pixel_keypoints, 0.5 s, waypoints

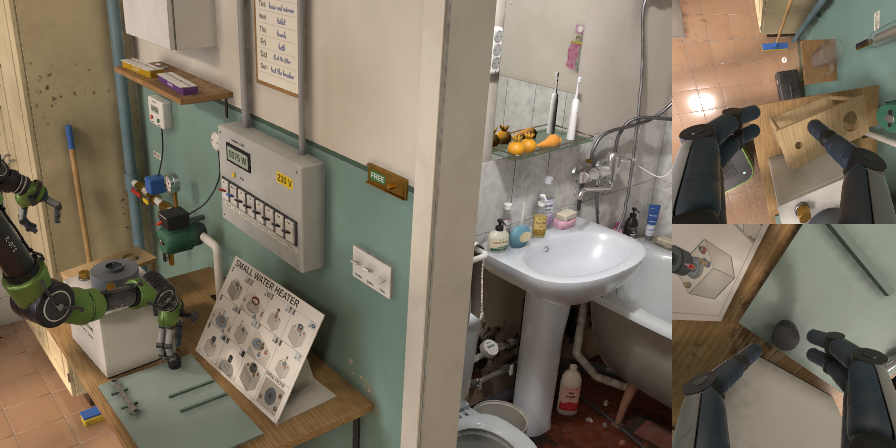R -449 343 2059, -1 92 40, -19 39 -90, 50, tips 0 -34 146, 12 33 147, -12 32 147. L -886 -4 2268, 9 73 68, 91 -34 24, 52, tips 0 35 146, 12 -34 147, -12 -34 146. Base. Camera 1207, 1 -92 -40

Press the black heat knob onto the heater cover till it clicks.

R335640506345684507333708504t500501500i500500500m500500500 L196452500224490501197504500t500500500i500500500m500500500 B500500500
